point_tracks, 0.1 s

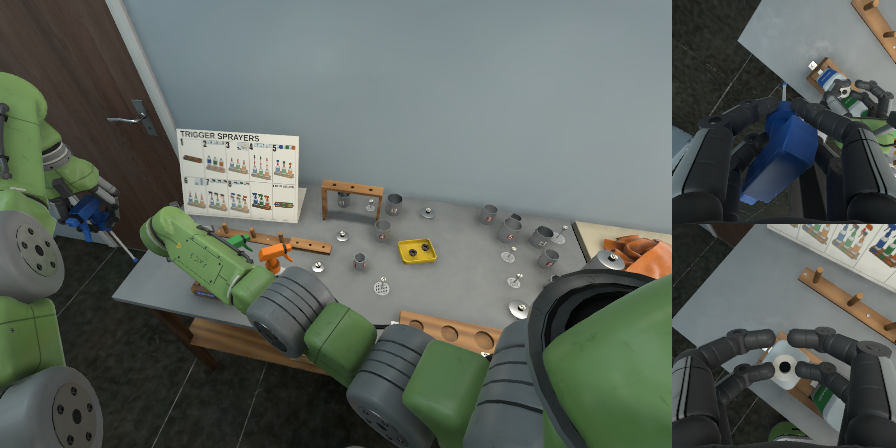R -375 56 816, -25 17 95, 90 -32 29, 9, tips 18 -14 128, 18 11 127, -18 18 130, -18 -17 130. L -497 -10 650, 0 67 74, 89 -33 31, 11, tips 18 13 145, 18 -13 146, -18 -13 146, -18 14 146. Base. Head -22 48. Camera 822, 0 -67 -74
0: (184.2, 238.8, 0.701)
1: (188.3, 246.0, 0.812)
2: (199.6, 242.3, 0.820)
3: (0.018, -0.014, 0.128)
4: (0.018, 0.011, 0.127)
5: (-0.018, 0.018, 0.130)
6: (-0.018, -0.017, 0.130)
10: (62.8, 173.5, 0.561)
11: (108.0, 215.9, 0.655)
12: (91.7, 220.7, 0.645)
13: (0.018, 0.013, 0.145)
14: (0.018, -0.013, 0.146)
15: (-0.018, -0.013, 0.146)
16: (-0.018, 0.014, 0.146)
base: (0.000, 0.000, 0.000)
head: (-0.382, 0.835)

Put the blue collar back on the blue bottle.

0: (184.4, 239.2, 0.703)
1: (188.5, 246.3, 0.813)
2: (199.7, 242.6, 0.821)
4: (0.018, 0.010, 0.126)
5: (-0.018, 0.009, 0.126)
6: (-0.018, -0.009, 0.126)
10: (62.9, 173.4, 0.561)
11: (105.2, 216.7, 0.653)
12: (94.5, 219.8, 0.647)
13: (0.017, 0.003, 0.140)
14: (0.023, 0.006, 0.137)
15: (-0.013, 0.003, 0.139)
16: (-0.013, -0.005, 0.137)
